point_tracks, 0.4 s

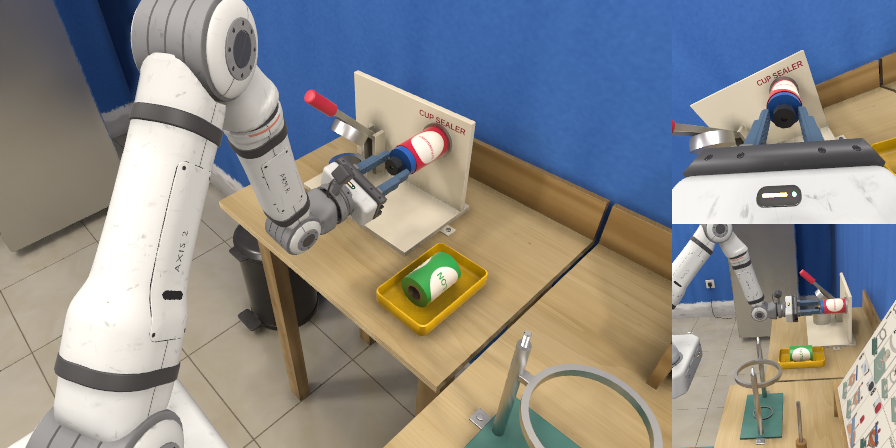R 100 -101 925, 75 -47 46, 64 69 -34, 41. Base. Camera 697, -6 -74 -67
0: (341.1, 196.4, 0.870)
1: (380.0, 155.0, 0.935)
2: (403.2, 177.3, 0.915)
base: (0.000, 0.000, 0.000)

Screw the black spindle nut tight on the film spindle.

0: (341.0, 196.4, 0.870)
1: (387.5, 161.1, 0.927)
2: (395.4, 170.3, 0.922)
